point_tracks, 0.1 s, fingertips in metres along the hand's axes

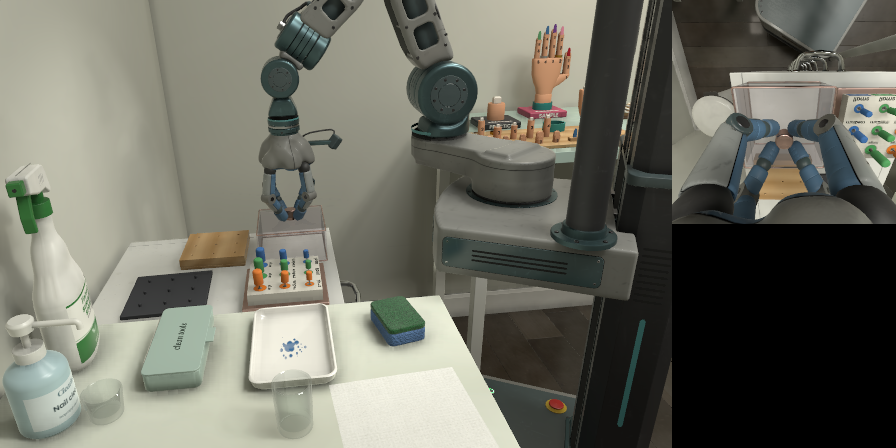R -92 -30 1078, 4 92 40, -64 33 -69, 24, tips 0 -21 157, 20 0 158, 0 22 158, -23 0 157. Base. Camera 485, -4 -92 -40
0: (284.9, 150.8, 1.030)
1: (297.0, 205.1, 1.093)
2: (281.9, 211.8, 1.062)
3 thumb: (0.000, -0.021, 0.157)
4 index: (0.020, 0.000, 0.158)
5 middle: (0.000, 0.022, 0.158)
6 ring: (-0.023, 0.000, 0.157)
base: (0.000, 0.000, 0.000)

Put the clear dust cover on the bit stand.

0: (285.0, 150.8, 1.030)
1: (295.5, 205.7, 1.090)
2: (283.2, 211.2, 1.065)
3 thumb: (0.000, -0.015, 0.156)
4 index: (0.015, 0.000, 0.156)
5 middle: (0.000, 0.017, 0.156)
6 ring: (-0.017, 0.000, 0.156)
